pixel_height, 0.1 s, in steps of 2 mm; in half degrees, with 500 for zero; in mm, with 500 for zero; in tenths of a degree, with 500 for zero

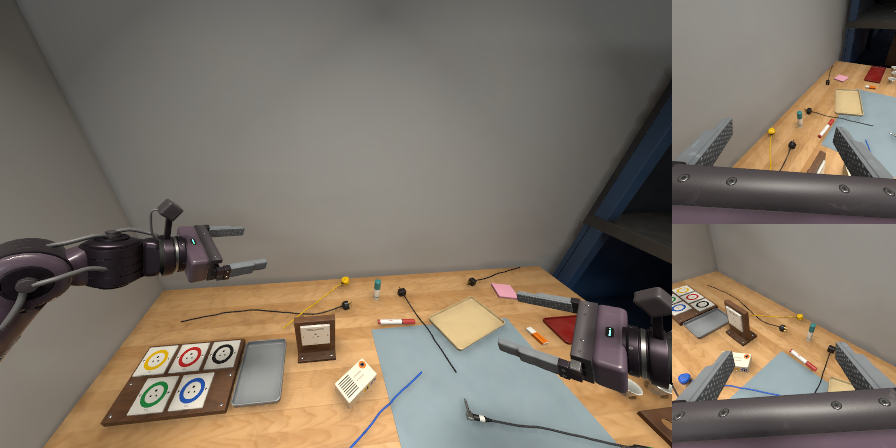R 326 348 265, -60 41 69, 69 -18 70, 110. L -190 282 399, 69 33 64, 62 19 -76, 110. Base. Camera 1526, 0 49 87, 100 0 0

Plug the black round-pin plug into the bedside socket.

R516319589500500500500 L247246622500500500500 B511539460
